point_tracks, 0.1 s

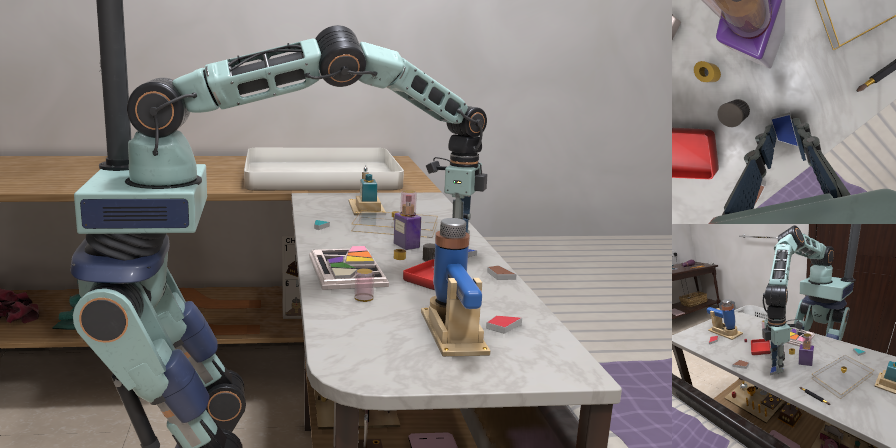R 285 43 1693, -1 96 27, 42 -24 87, 30. Base. Camera 537, 2 -96 -28
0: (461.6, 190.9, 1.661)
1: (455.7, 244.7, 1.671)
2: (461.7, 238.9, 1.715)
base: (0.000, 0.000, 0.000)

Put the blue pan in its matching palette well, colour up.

0: (461.7, 189.2, 1.659)
1: (456.4, 242.4, 1.674)
2: (461.2, 237.8, 1.709)
